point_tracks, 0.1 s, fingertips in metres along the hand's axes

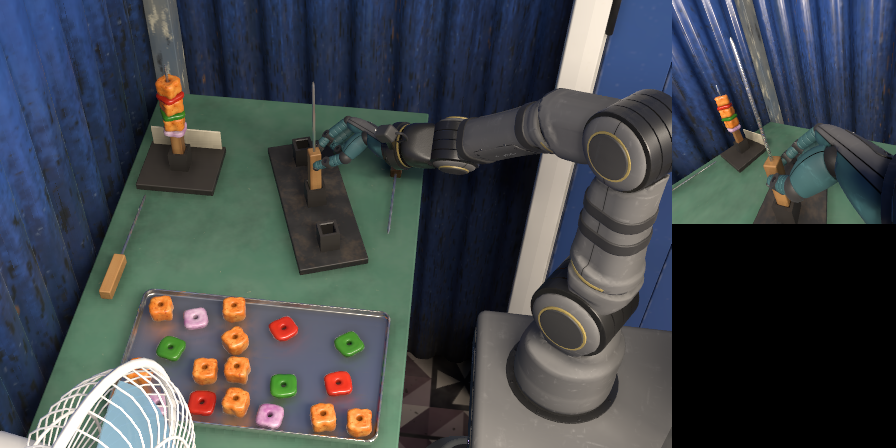R -26 -94 1360, -83 49 27, -21 -72 66, 4, tips 13 28 104, 13 51 105, 5 38 53. Base. Camera 1814, 0 -68 -74
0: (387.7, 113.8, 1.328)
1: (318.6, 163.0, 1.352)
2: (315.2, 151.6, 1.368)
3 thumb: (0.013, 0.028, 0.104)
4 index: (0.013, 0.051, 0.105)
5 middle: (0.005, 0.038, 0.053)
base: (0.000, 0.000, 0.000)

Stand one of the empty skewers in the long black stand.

0: (387.0, 122.1, 1.339)
1: (318.2, 169.7, 1.364)
2: (315.4, 160.3, 1.377)
3 thumb: (0.016, 0.052, 0.092)
4 index: (0.018, 0.027, 0.093)
